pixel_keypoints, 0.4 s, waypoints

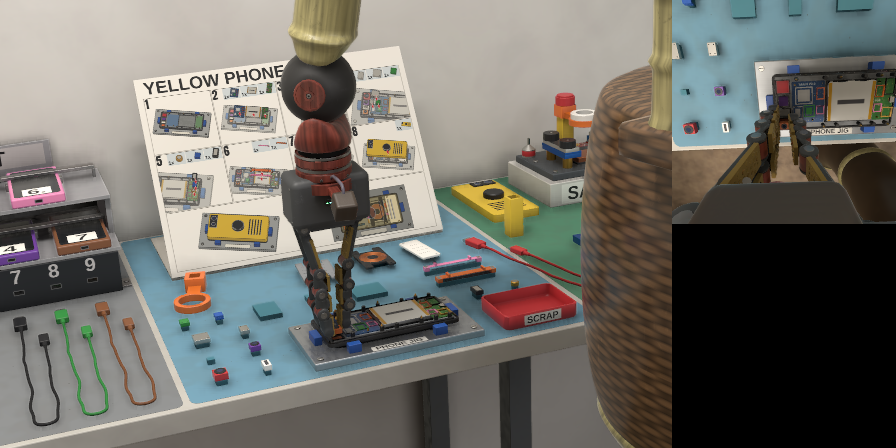R -3 105 1315, 6 92 38, 95 -17 27, 11. Base. Camera 1386, -7 -94 -33

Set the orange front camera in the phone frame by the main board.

R491494499486637501508630500 B499500500
